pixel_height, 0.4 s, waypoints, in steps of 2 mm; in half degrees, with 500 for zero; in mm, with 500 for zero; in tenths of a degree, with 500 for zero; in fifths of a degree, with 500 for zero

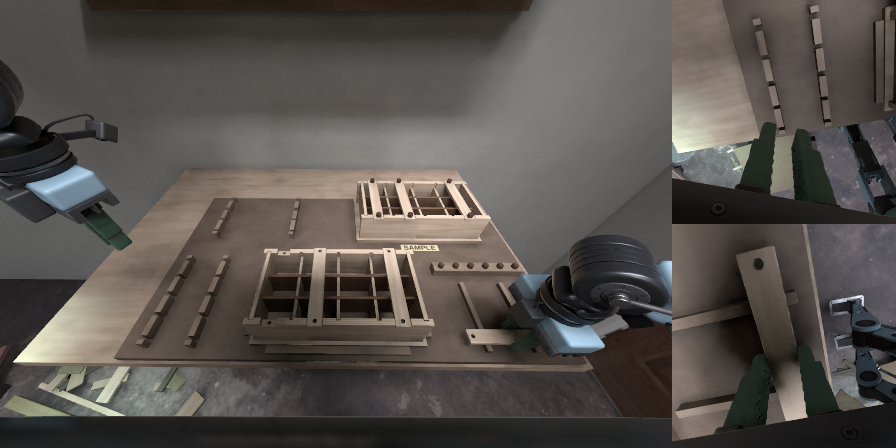R 332 440 149, 0 100 0, -1 0 -100, 25. L -343 261 230, 0 100 0, 91 0 -42, 16. Base. Head 0 45. Camera 1368, 0 71 71, 100 0 0

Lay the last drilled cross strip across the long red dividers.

R532317502499495500476 L114237554 B500500500 E501500
